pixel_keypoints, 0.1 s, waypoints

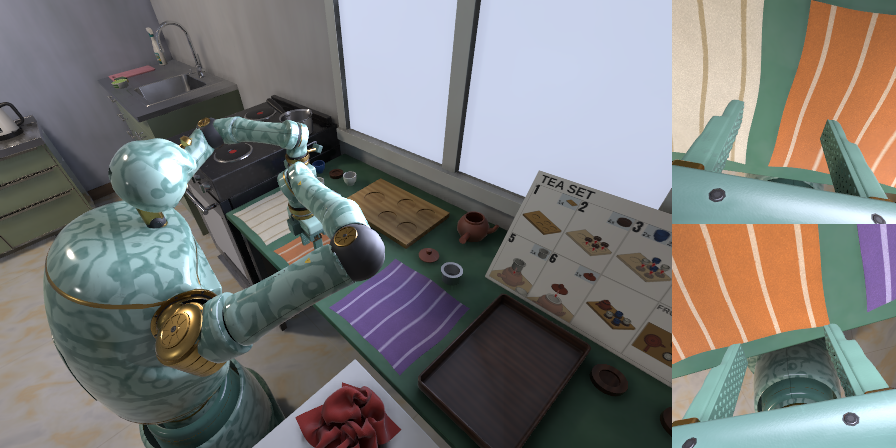R -63 63 905, 12 76 64, 56 48 -68, 64. L -97 -87 1080, 11 77 63, 59 46 -66, 64. Base. Camera 1519, -12 -76 -64

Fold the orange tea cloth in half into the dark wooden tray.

R464485527465526521479547528 L476420494489476497476461493
